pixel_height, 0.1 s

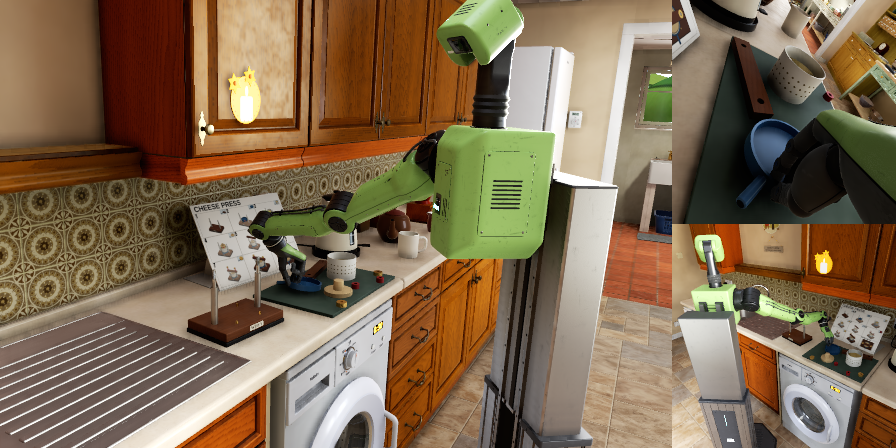R -119 561 1635, 0 100 0, 82 0 57, 0, tips 15 40 123, 24 52 124, 7 53 125, -10 42 57. Base. Camera 605, 1 22 98, 100 -4 0

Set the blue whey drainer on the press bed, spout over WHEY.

R287270083500504499500t505537479i495482491m498481488r500501499
